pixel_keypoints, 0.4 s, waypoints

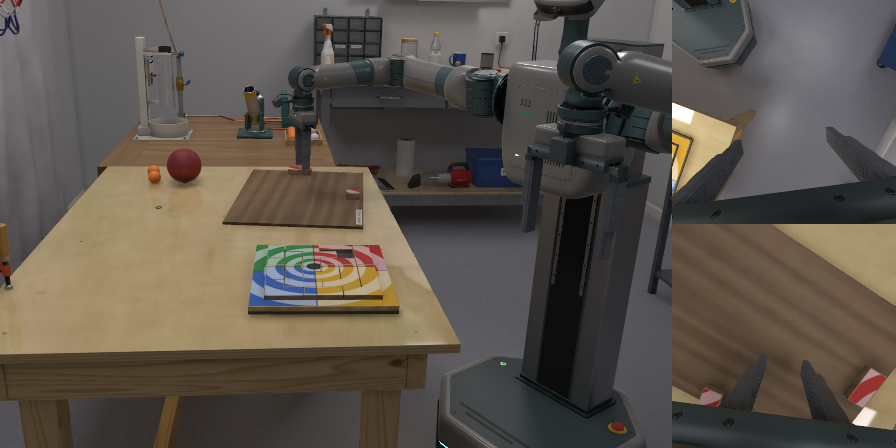R -104 -190 2152, -2 95 32, -35 -31 89, 53. L 354 20 1072, -2 94 33, 58 28 -76, 128. Base. Camera 620, 2 -94 -33

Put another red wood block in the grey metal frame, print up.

R459342577458399577459391576 L736405500
